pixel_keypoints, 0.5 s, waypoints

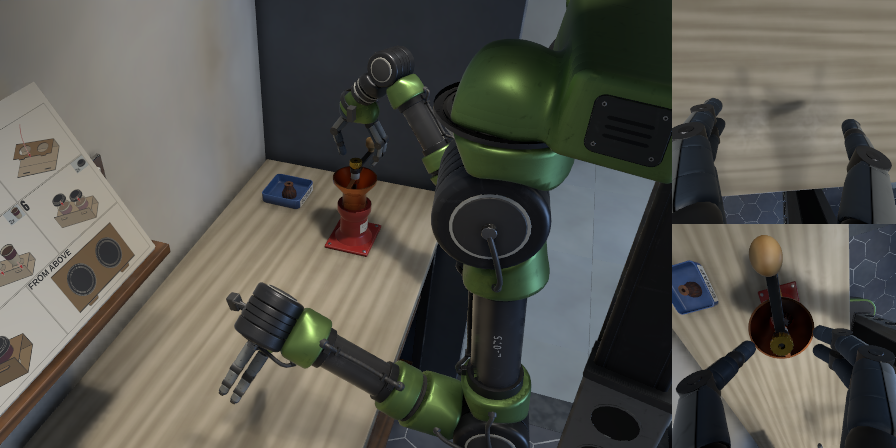R 52 -161 1443, 1 80 60, 88 28 -39, 64, tips 0 -41 145, 12 40 146, -12 40 147. L -135 230 1070, -34 63 70, 46 -54 71, 126, tips 0 75 145, 12 -74 147, -12 -74 147. Base. Camera 976, 1 -80 -60

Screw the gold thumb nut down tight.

R566305492537358500573381506t500500500i500500500m500500500 L439646500 B500500500
